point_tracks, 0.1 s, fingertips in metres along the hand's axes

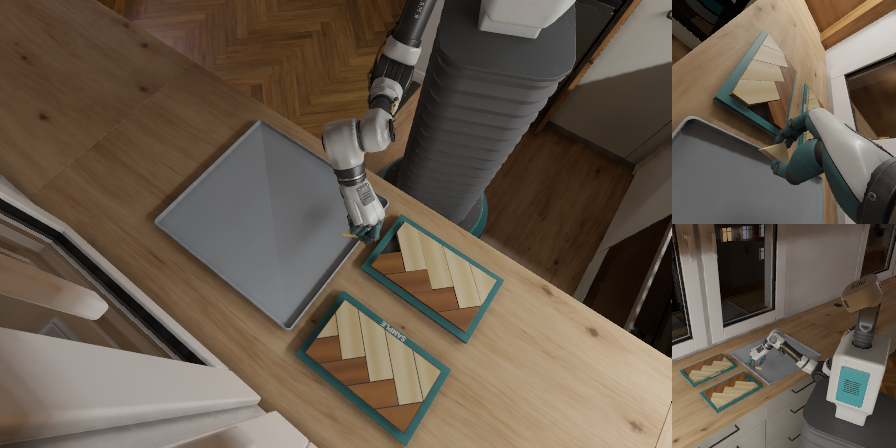R 53 12 853, -20 57 80, 66 68 -32, 24, tips 15 25 124, 24 63 126, 6 65 125, -10 42 56, -22 42 51. Base. Camera 851, -1 -41 -91
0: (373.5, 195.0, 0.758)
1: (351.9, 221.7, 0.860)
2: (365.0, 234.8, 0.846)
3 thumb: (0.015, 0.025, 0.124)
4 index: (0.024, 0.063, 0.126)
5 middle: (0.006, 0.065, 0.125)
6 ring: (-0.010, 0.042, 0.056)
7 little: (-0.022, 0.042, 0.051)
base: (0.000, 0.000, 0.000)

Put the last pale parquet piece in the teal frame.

0: (396.2, 199.9, 0.754)
1: (375.2, 230.0, 0.852)
2: (385.1, 237.7, 0.844)
3 thumb: (0.016, 0.035, 0.122)
4 index: (0.023, 0.057, 0.124)
5 middle: (0.006, 0.062, 0.124)
6 ring: (-0.011, 0.043, 0.056)
